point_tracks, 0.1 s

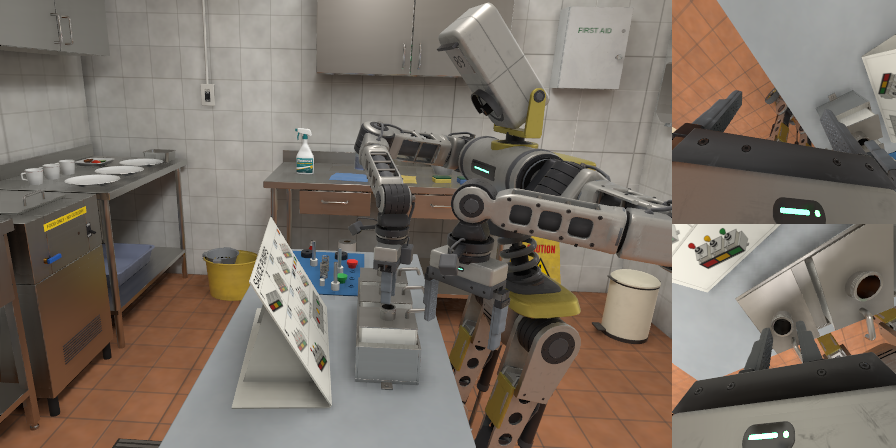R 112 149 1025, -3 96 28, 31 -26 91, 34. L 201 165 775, -3 96 29, -67 -23 70, 110. Base. Camera 607, 2 -96 -29
0: (390.3, 239.5, 0.991)
1: (384.4, 297.9, 1.000)
2: (389.7, 288.0, 1.049)
10: (467.5, 255.5, 0.741)
11: (426.9, 310.6, 0.821)
12: (495.9, 341.2, 0.729)
base: (0.000, 0.000, 0.000)

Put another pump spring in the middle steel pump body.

0: (383.1, 230.0, 1.025)
1: (377.5, 286.5, 1.034)
2: (383.0, 277.5, 1.083)
10: (467.5, 255.1, 0.741)
11: (427.0, 310.3, 0.821)
12: (495.9, 340.9, 0.730)
